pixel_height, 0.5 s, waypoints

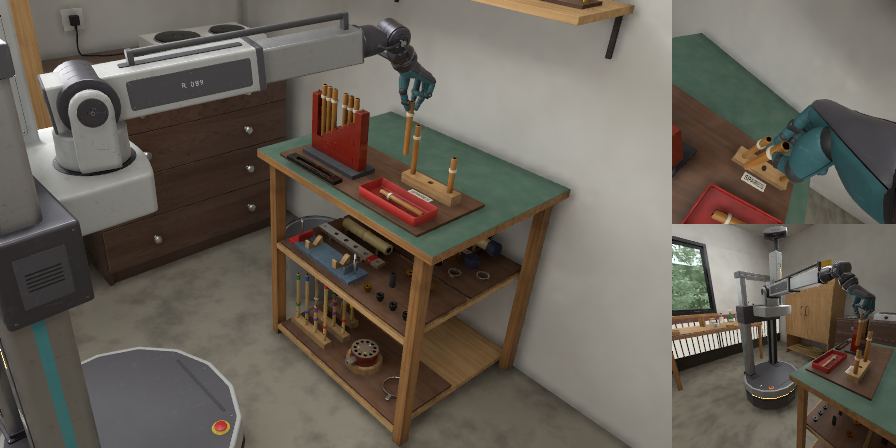R 222 572 1571, -2 100 1, 77 1 63, 7, tips 15 37 121, 24 60 122, 6 58 122, -8 29 70, -17 28 70. Base. Camera 828, 2 52 86, 100 -4 0

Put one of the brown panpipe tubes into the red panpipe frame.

R362078275500500500493t501513495i499493498m500495498r499500498l503501501
